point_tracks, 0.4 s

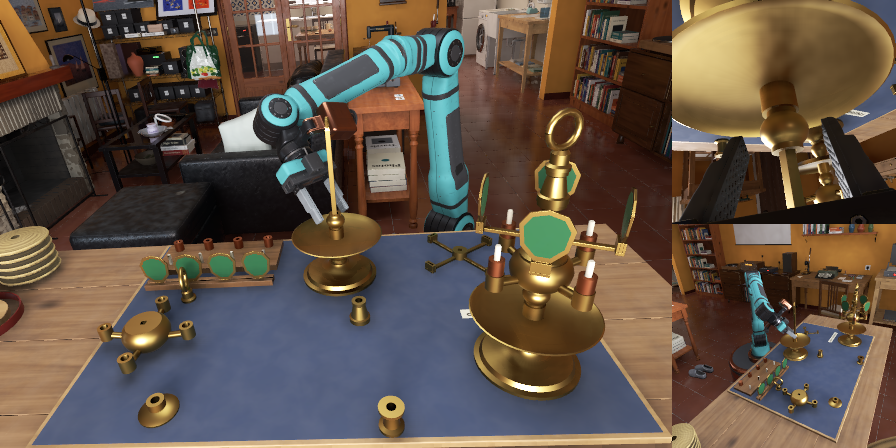R -12 -26 888, 51 85 -13, 75 -37 55, 56. Base. Camera 1405, -8 -88 -47
0: (299.5, 160.4, 0.903)
1: (314.6, 217.0, 0.867)
2: (343.2, 203.7, 0.909)
base: (0.000, 0.000, 0.000)

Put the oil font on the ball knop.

0: (257.9, 148.5, 0.898)
1: (260.2, 209.5, 0.847)
2: (312.2, 188.0, 0.918)
